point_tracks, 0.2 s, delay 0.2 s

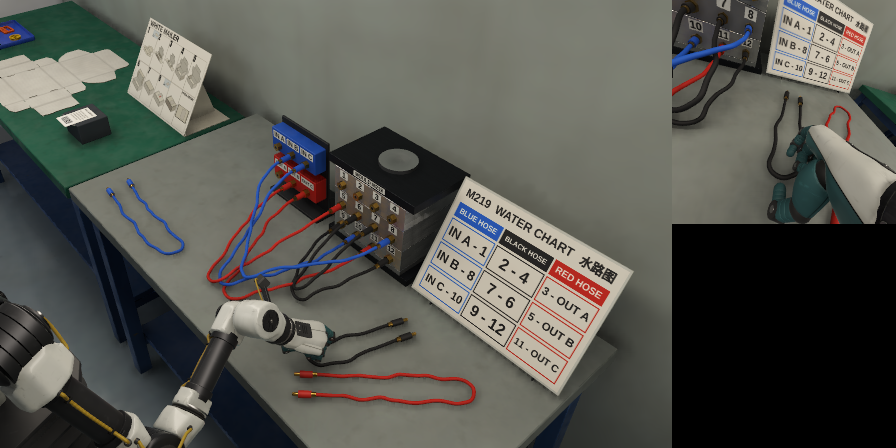R -64 279 1444, -5 60 80, 98 -12 15, 25, tips 16 19 106, 16 75 107, 6 43 74, -10 40 66, -22 39 60. Base. Camera 2010, 1 -77 -64
0: (307.6, 322.2, 1.348)
1: (296.6, 349.2, 1.441)
2: (316.4, 346.3, 1.448)
3: (0.016, 0.019, 0.106)
4: (0.016, 0.075, 0.107)
5: (0.006, 0.043, 0.074)
6: (-0.010, 0.040, 0.066)
7: (-0.022, 0.039, 0.060)
base: (0.000, 0.000, 0.000)

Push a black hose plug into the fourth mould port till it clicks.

0: (307.6, 313.1, 1.332)
1: (296.3, 341.0, 1.424)
2: (316.4, 338.1, 1.431)
3: (0.017, 0.020, 0.107)
4: (0.016, 0.074, 0.107)
5: (0.006, 0.044, 0.074)
